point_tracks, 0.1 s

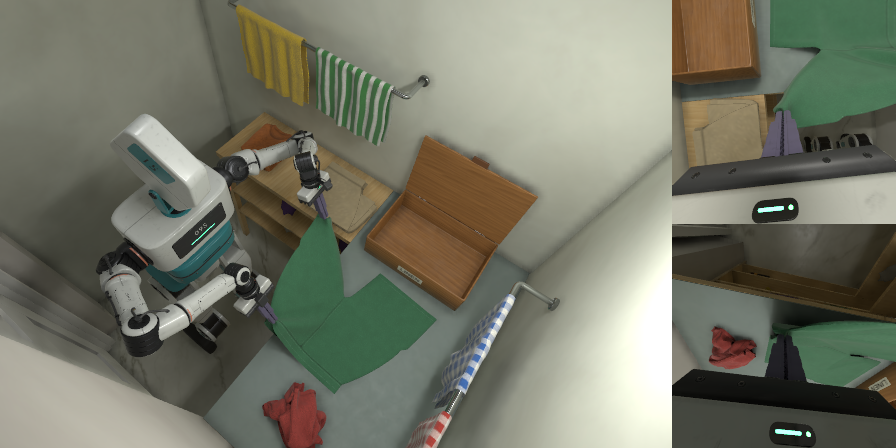R -217 321 1363, 30 67 68, 56 -70 44, 2. L -45 -35 1480, 21 63 75, -56 70 -44, 2. Base. Camera 2303, 5 -51 -86
0: (256.1, 298.4, 1.281)
1: (269.2, 320.0, 1.358)
2: (273.3, 314.8, 1.368)
10: (314.7, 191.0, 1.391)
11: (321.0, 215.6, 1.475)
12: (324.4, 211.4, 1.485)
base: (0.000, 0.000, 0.000)

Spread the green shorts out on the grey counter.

0: (252.1, 293.9, 1.279)
1: (264.5, 315.0, 1.360)
2: (268.3, 310.2, 1.369)
10: (313.0, 186.6, 1.378)
11: (317.4, 210.6, 1.468)
12: (320.6, 206.8, 1.477)
